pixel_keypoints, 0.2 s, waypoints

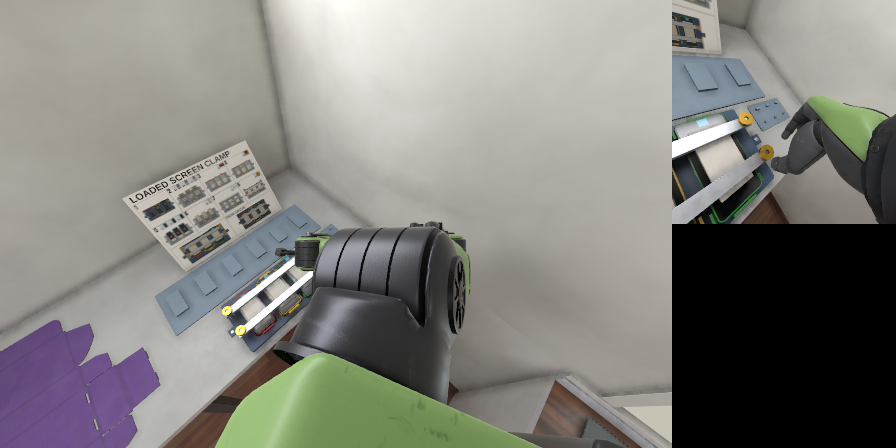R -46 106 803, 1 62 79, 29 -75 59, 21, tips 15 22 125, 15 72 126, 7 44 74, -10 40 66. Base. Head -68 53. Camera 813, 0 -61 -79

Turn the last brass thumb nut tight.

R488513455486561451493535471t500481500i500519500m500500500r500500499 E501500
